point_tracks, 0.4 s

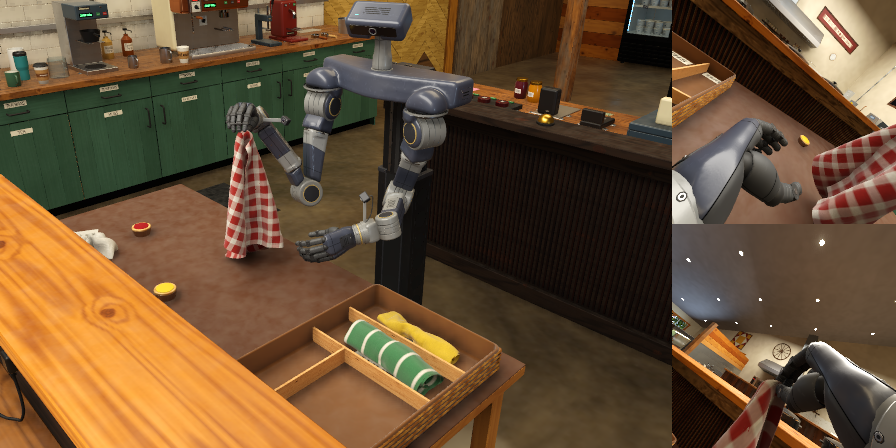R -262 -265 1716, -10 72 -69, -3 -69 -72, 0, tips 15 43 122, 20 57 125, 4 54 124, -13 50 122, -27 52 110. L -84 45 1725, -87 4 49, 43 -40 81, 57, tips 15 -10 124, 21 -83 125, 4 -83 125, -13 -83 122, -27 -86 109. Base. Camera 964, 0 -90 -44
0: (251.0, 105.1, 1.799)
1: (243.3, 132.6, 1.724)
2: (242.3, 127.0, 1.709)
3: (0.015, 0.043, 0.122)
4: (0.020, 0.057, 0.125)
5: (0.004, 0.054, 0.124)
6: (-0.013, 0.050, 0.122)
7: (-0.027, 0.052, 0.110)
10: (342.5, 237.5, 1.666)
11: (311.9, 233.3, 1.756)
12: (299.1, 244.7, 1.694)
13: (0.015, -0.010, 0.124)
14: (0.021, -0.083, 0.125)
15: (0.004, -0.083, 0.125)
16: (-0.013, -0.083, 0.122)
17: (-0.027, -0.086, 0.109)
base: (0.000, 0.000, 0.000)

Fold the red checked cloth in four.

0: (251.0, 105.1, 1.799)
1: (243.3, 132.7, 1.723)
2: (242.3, 127.0, 1.709)
3: (0.018, 0.065, 0.112)
4: (0.020, 0.042, 0.119)
5: (0.005, 0.048, 0.122)
10: (323.7, 249.4, 1.674)
11: (300.7, 242.1, 1.778)
12: (283.3, 252.3, 1.722)
13: (0.015, -0.011, 0.124)
